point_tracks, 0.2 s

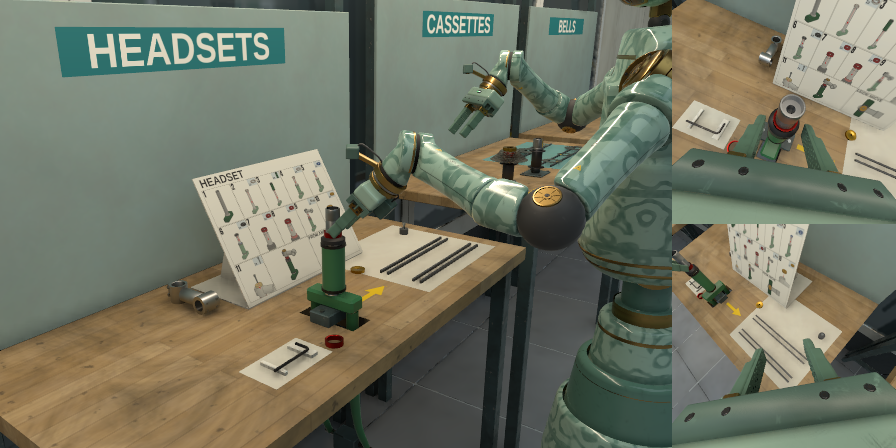R 321 -244 1522, -62 78 7, -27 -29 92, 53. L 11 4 1140, -61 62 50, 43 -27 86, 51. Base. Camera 1349, -1 -95 -30
0: (487.7, 92.5, 1.514)
1: (465.0, 131.4, 1.489)
2: (452.1, 127.3, 1.556)
10: (380.8, 185.2, 1.080)
11: (348.2, 220.2, 1.170)
12: (333.0, 230.3, 1.110)
base: (0.000, 0.000, 0.000)

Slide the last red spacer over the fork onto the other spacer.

0: (487.9, 92.4, 1.513)
1: (465.1, 131.4, 1.488)
2: (452.2, 127.3, 1.555)
10: (391.4, 193.2, 1.056)
11: (356.4, 228.6, 1.144)
12: (342.3, 239.5, 1.083)
